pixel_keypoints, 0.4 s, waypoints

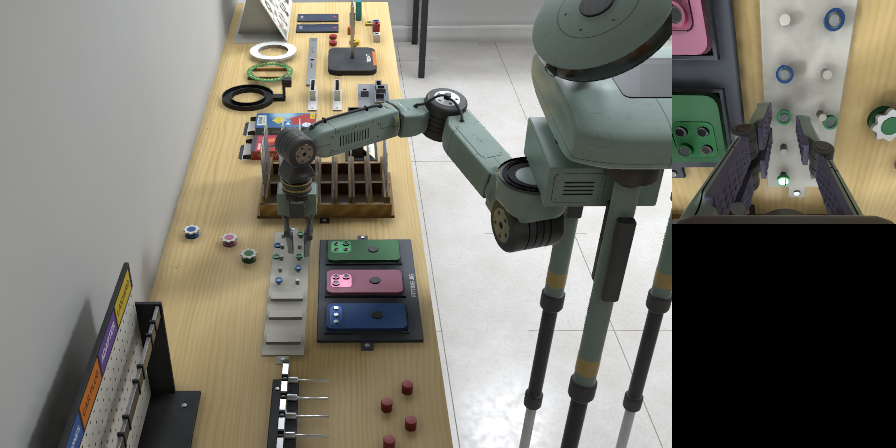R -83 46 1871, 0 83 55, -100 0 0, 23. Base. Camera 1120, -1 -83 -55

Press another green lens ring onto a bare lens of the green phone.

R461469503473536503451537503 B500500500
